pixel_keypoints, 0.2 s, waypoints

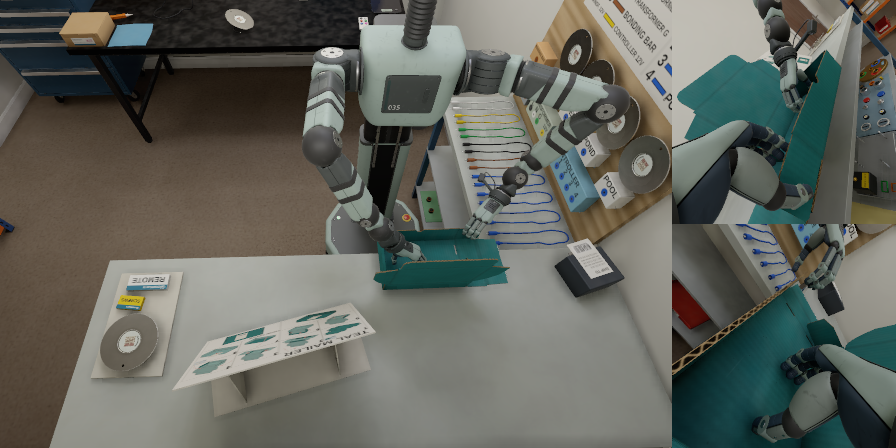R 220 120 1087, 0 63 77, 100 4 -3, 61, tips 11 4 104, 18 78 105, 3 76 105, -11 77 102. L 427 16 1105, -25 70 66, 63 -40 66, 44, tips 12 -11 105, 17 -68 105, 3 -68 105, -11 -68 102. Base. Camera 1874, 0 -50 -86

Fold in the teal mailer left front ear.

R573524510555556509578558510t502501501i500497501m500500500r500500500 L652465499635500502627514497t500500500i500500500m500500500r500500500 B500500500
